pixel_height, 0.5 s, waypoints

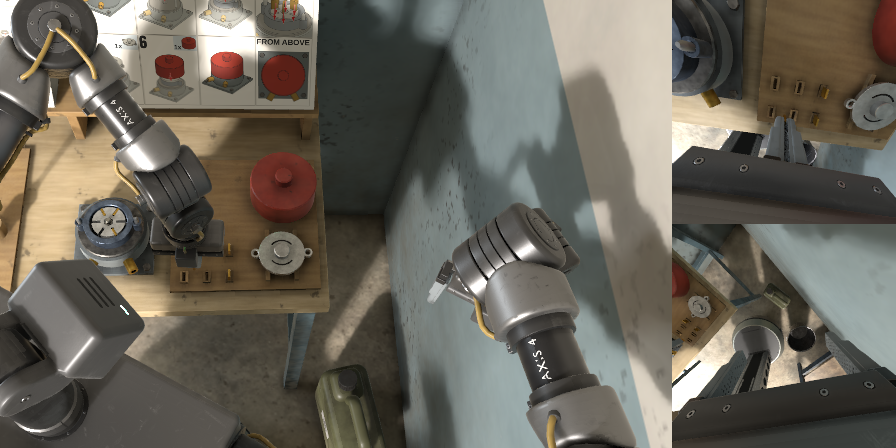R 277 869 291, 0 100 0, 89 0 -45, 110. L -125 1143 464, 1 100 0, 100 -1 0, 3. Camera 1210, 9 90 43, 99 -10 0

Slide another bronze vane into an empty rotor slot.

R475313341 L125230110499535500497
